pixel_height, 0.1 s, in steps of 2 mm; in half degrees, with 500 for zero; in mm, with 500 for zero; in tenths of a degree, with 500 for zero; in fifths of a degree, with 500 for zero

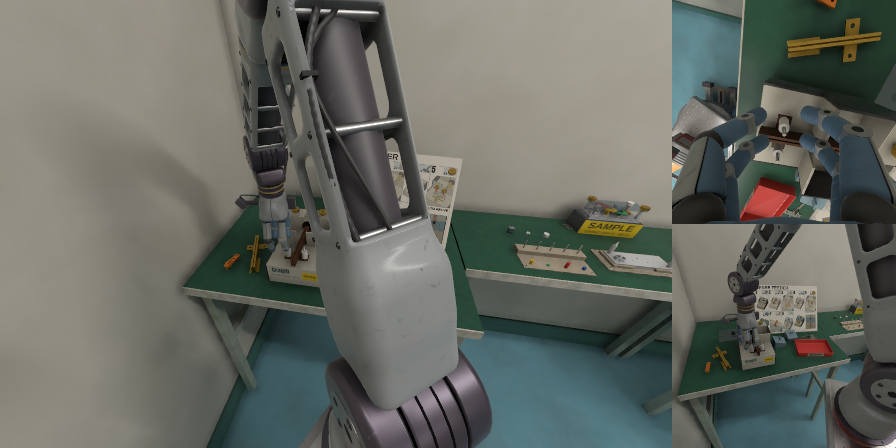R -153 455 535, 0 100 0, -7 0 100, 37, tips 18 -26 146, 18 27 146, -18 27 147, -18 -26 146. Base. Head -50 37. Camera 1388, 0 60 80, 100 0 0

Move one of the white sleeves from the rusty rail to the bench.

R280244459500500501486t500508500i500492500m500491500r500508500 B500500500
